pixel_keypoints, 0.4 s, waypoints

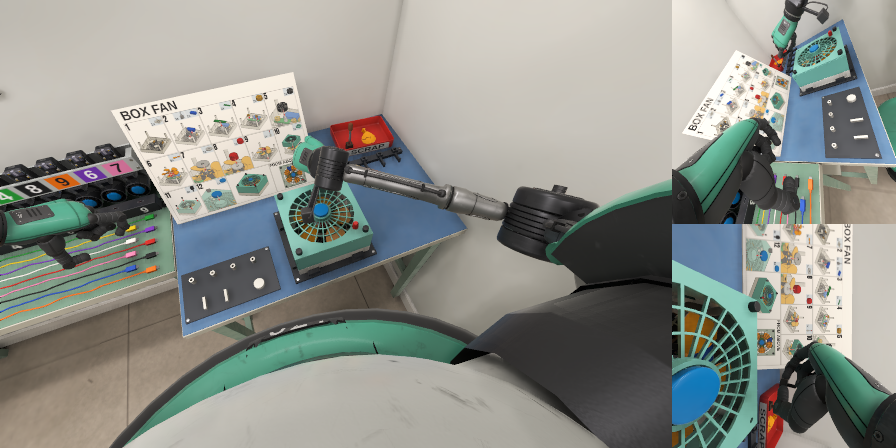R -40 -145 661, 32 -9 94, -86 -44 26, 3, tips 17 34 106, 19 58 108, 6 45 63, -10 43 56, -22 41 51. L -435 43 491, 0 51 86, -63 67 -40, 32, tips 15 -15 108, 15 -80 110, 7 -43 74, -10 -40 66, -22 -39 59. Base. Head -15 59. Camera 1433, 0 -51 -86

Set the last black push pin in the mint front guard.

R432390465454424478450421474t500505497i501492495m500500500r499501500l501499501 L211481500256549498285517503t500500500i500500500m500500500r500500500l500500500 B500500500
